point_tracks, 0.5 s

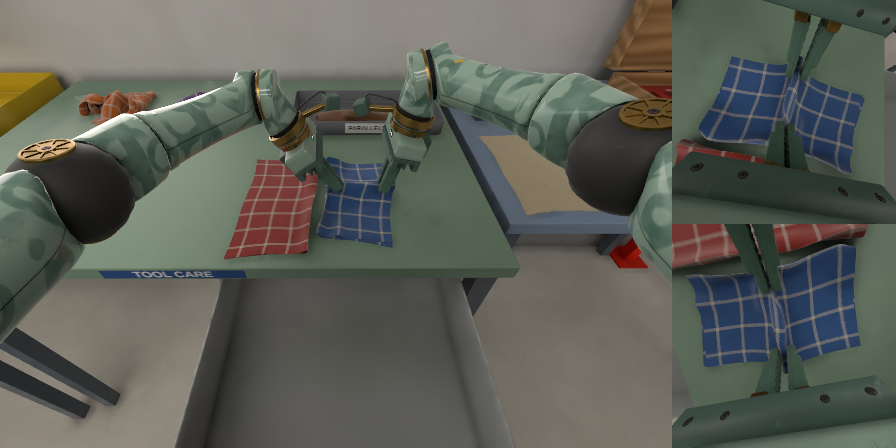R 94 -79 619, -22 68 70, -4 -72 69, 10. L -1 -79 618, 56 56 61, 4 72 -69, 3. Base. Head 0 46. Camera 1284, 0 -69 -72
0: (406.7, 127.4, 0.535)
1: (384.4, 187.3, 0.608)
2: (382.2, 177.5, 0.629)
10: (295.5, 137.7, 0.545)
11: (334.9, 186.1, 0.610)
12: (334.5, 178.6, 0.626)
base: (0.000, 0.000, 0.000)
head: (0.001, 0.802)

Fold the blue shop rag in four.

0: (412.1, 99.9, 0.499)
1: (387.6, 166.3, 0.574)
2: (385.4, 158.1, 0.592)
10: (292.3, 111.5, 0.509)
11: (334.6, 165.4, 0.575)
12: (334.3, 159.0, 0.589)
head: (-0.002, 0.803)
